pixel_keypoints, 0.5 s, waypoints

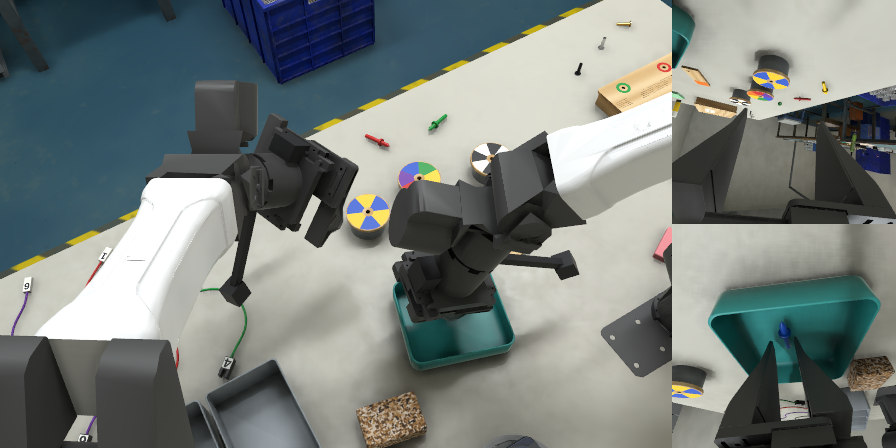R 143 102 740, -27 56 78, 27 82 -50, 22. L -29 -19 730, 53 -11 84, -75 -53 40, 75. Camera 710, -7 -53 -84

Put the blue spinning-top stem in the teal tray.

R694479404626532427649611404 L412490501450448500503505502
